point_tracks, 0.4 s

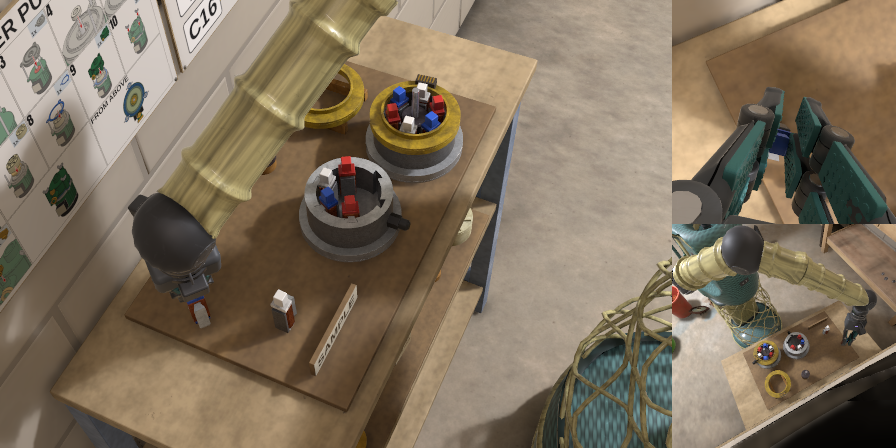R -191 68 1175, -10 26 96, 91 -36 20, 13. Camera 1105, -5 -57 -82
0: (180.2, 254.6, 1.060)
1: (173.6, 281.1, 1.172)
2: (198.2, 271.4, 1.178)

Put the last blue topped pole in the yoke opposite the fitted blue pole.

0: (191.9, 223.7, 1.030)
1: (178.2, 260.1, 1.137)
2: (196.9, 247.2, 1.147)
